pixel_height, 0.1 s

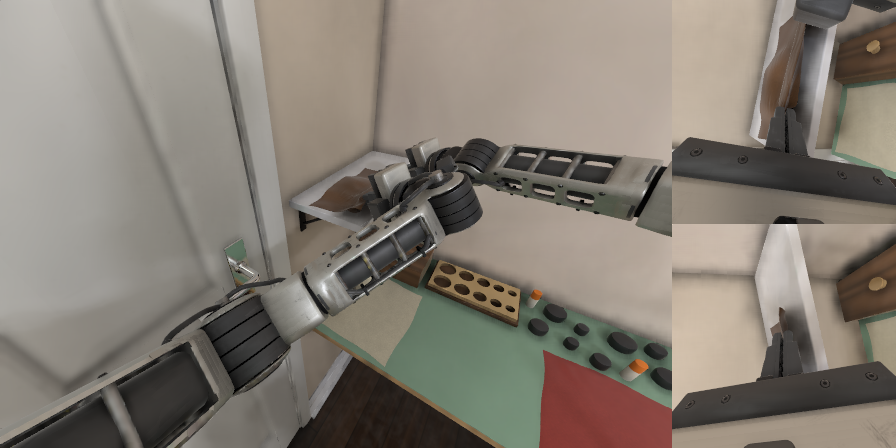R 160 248 582, -34 44 83, 41 86 -29, 2. L 69 247 451, -34 43 84, 41 87 -28, 2. Base. Head 0 34. Camera 617, 0 56 83, 100 0 0

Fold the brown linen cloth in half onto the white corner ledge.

R403175363500500500498 L372201364500500500498 B500500500 E501500
